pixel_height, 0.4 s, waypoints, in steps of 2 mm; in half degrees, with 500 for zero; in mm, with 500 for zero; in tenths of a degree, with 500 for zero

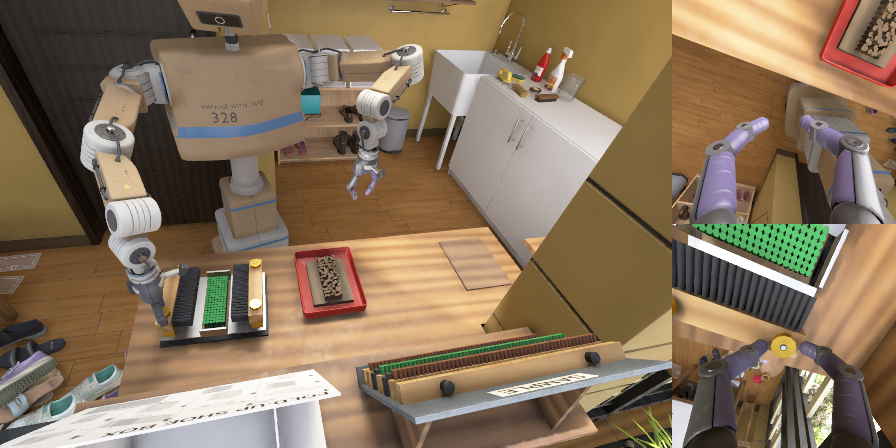R -368 774 482, 0 100 1, 46 1 -89, 36, tips 0 -27 146, 0 26 146. L 143 703 922, 0 100 0, -83 0 -56, 35, tips 0 27 146, 0 -25 146. Base. Camera 1689, 6 68 73, 100 -8 0

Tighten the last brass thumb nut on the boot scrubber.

R160294474500485500501t500500500i500500500 L360192493500500500501t500500500i500500500
